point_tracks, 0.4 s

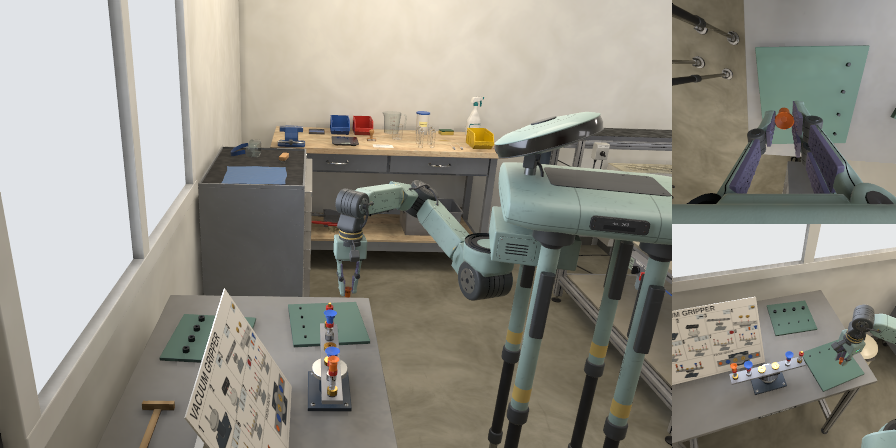R 34 174 1582, -4 93 36, -99 1 -13, 21. Base. Camera 860, 4 -93 -36
0: (349.2, 246.0, 1.539)
1: (354.4, 285.3, 1.585)
2: (339.9, 285.7, 1.580)
base: (0.000, 0.000, 0.000)

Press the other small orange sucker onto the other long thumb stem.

0: (339.8, 236.0, 1.426)
1: (341.7, 278.8, 1.471)
2: (334.0, 279.0, 1.468)
